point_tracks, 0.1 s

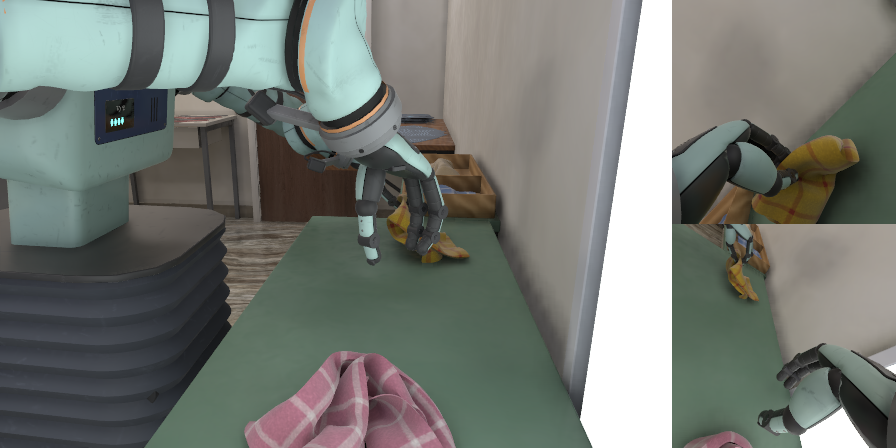R 55 20 465, 1 96 29, 80 -18 57, 39, tips 13 14 105, 18 65 105, 4 65 105. L 112 -32 852, 39 89 23, -91 34 21, 1, tips 12 -35 103, 18 -48 105, 3 -49 104. Base. Camera 297, -1 -96 -29
0: (398.6, 110.2, 0.430)
1: (370.3, 251.1, 0.448)
2: (417.5, 238.1, 0.481)
3: (0.013, 0.014, 0.105)
4: (0.018, 0.065, 0.105)
5: (0.004, 0.065, 0.105)
10: (375.4, 137.3, 0.824)
11: (396.1, 206.2, 0.854)
12: (407.8, 201.9, 0.849)
13: (0.012, -0.035, 0.103)
14: (0.018, -0.048, 0.105)
15: (0.003, -0.049, 0.104)
base: (0.000, 0.000, 0.000)

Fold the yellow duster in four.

0: (398.3, 110.3, 0.430)
1: (370.1, 251.2, 0.448)
2: (417.2, 238.2, 0.481)
3: (0.012, 0.013, 0.105)
5: (0.004, 0.066, 0.105)
10: (362.3, 147.2, 0.832)
11: (386.2, 214.3, 0.860)
12: (397.1, 209.7, 0.856)
13: (0.014, -0.042, 0.100)
14: (0.017, -0.042, 0.102)
15: (0.004, -0.046, 0.103)
